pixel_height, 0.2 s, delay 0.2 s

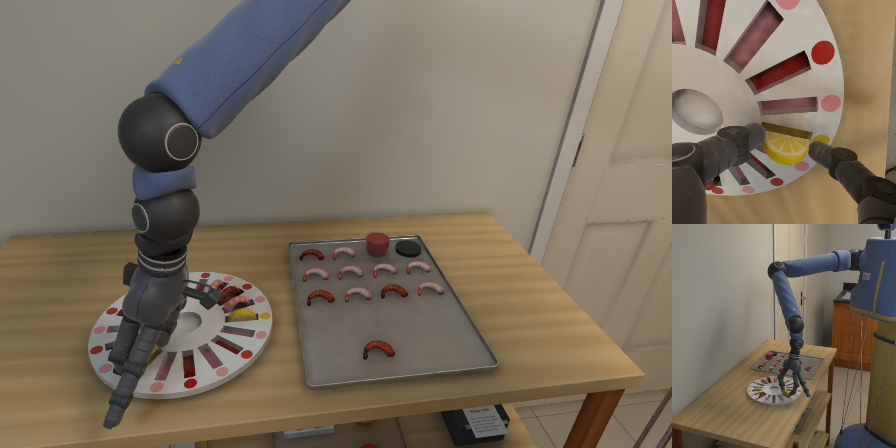R -265 520 508, -25 97 7, -18 2 -98, 87, tips 0 -29 177, 15 126 155, -15 35 179. Base. Camera 567, 2 49 87, 100 -3 0

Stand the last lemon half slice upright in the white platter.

R151350043500500500485t500504499i500500500m500493499
